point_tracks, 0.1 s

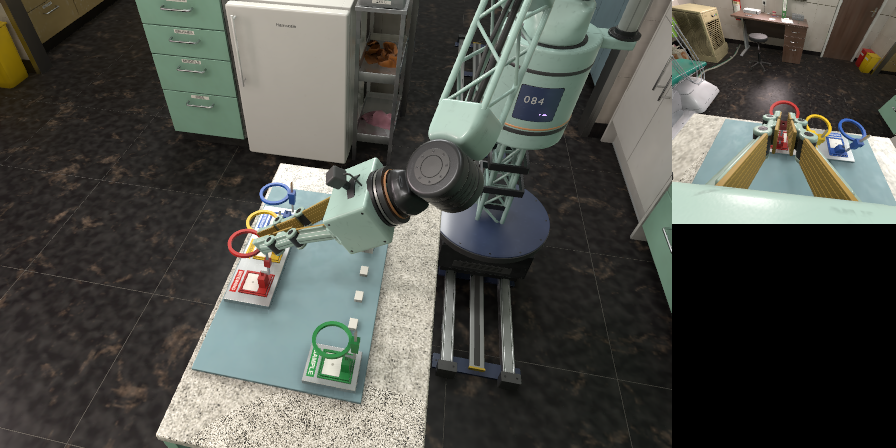R -118 26 824, -80 27 53, 21 -71 67, 13. Base. Camera 788, 0 -69 -73
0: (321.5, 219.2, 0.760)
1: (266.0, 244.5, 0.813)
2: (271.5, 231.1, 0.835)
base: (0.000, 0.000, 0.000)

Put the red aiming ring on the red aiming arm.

0: (321.4, 228.4, 0.776)
1: (267.8, 249.8, 0.833)
2: (271.2, 241.7, 0.847)
